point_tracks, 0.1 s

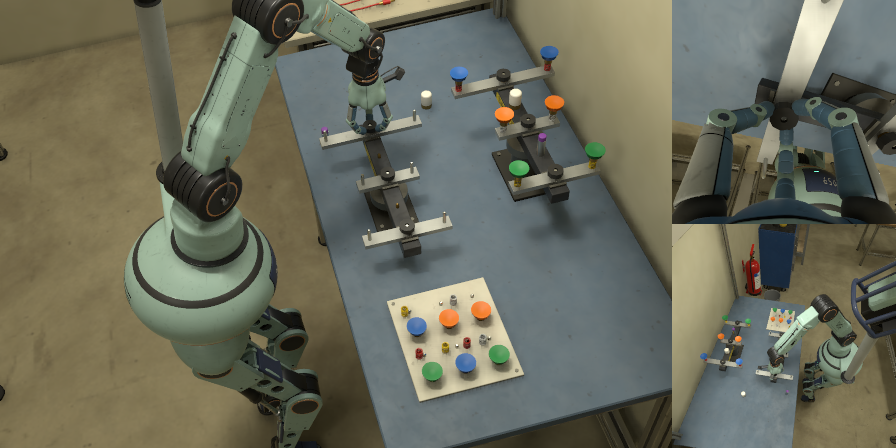R 81 -237 2080, 9 62 78, 1 78 -62, 26, tips 0 -21 146, 19 8 146, -16 13 146. Base. Camera 1597, -9 -62 -78
0: (365.6, 86.3, 1.987)
1: (368.5, 117.0, 2.095)
2: (369.1, 130.6, 2.066)
3: (0.000, -0.021, 0.146)
4: (0.019, 0.008, 0.146)
5: (-0.016, 0.013, 0.146)
base: (0.000, 0.000, 0.000)

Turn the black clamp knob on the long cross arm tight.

0: (365.5, 86.3, 1.987)
1: (368.5, 116.7, 2.095)
2: (369.0, 130.8, 2.066)
3: (0.000, -0.023, 0.146)
4: (0.021, 0.009, 0.146)
5: (-0.018, 0.014, 0.146)
